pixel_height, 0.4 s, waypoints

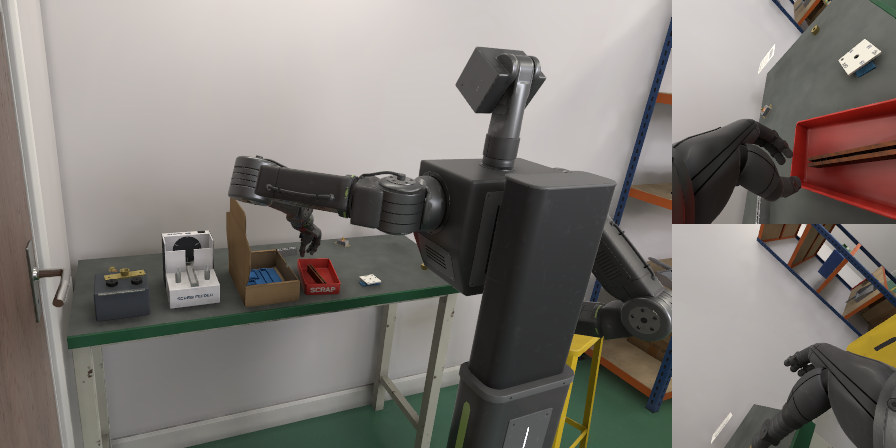R 482 564 1287, -65 -5 76, 76 -4 64, 81, tips 13 -10 103, 18 89 104, 3 90 105, -11 90 102, -24 88 86. L -41 584 1346, -20 97 12, -57 -1 -82, 23, tips 12 -22 105, 20 -57 105, 5 -57 105, -9 -34 55, -18 -33 50. Base. Camera 653, 3 34 94, 100 -8 0

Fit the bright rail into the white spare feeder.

R486266090500500500500i500500500r500500500 L290240069500411506499t500500500i500500500m500501500r500500500l501500499 B500500500
